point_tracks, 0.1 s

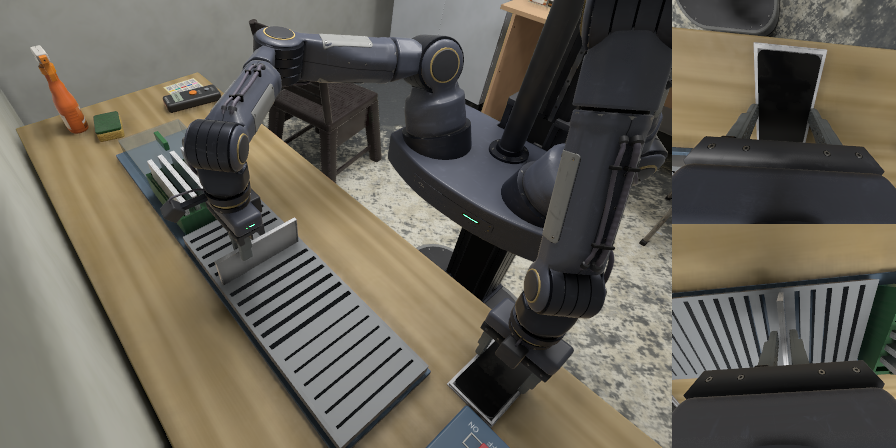R -168 45 714, -2 69 73, -64 -57 52, 16. L 275 233 650, -2 69 73, 64 57 -52, 72. Base. Camera 1449, 2 -68 -73
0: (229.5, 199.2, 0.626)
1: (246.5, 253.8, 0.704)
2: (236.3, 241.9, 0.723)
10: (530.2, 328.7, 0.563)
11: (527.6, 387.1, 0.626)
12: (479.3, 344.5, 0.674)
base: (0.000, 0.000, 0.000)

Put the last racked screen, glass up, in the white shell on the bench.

0: (229.8, 199.8, 0.628)
1: (246.7, 254.4, 0.706)
2: (236.5, 242.5, 0.724)
10: (530.1, 329.1, 0.564)
11: (525.9, 385.8, 0.628)
12: (480.7, 346.1, 0.673)
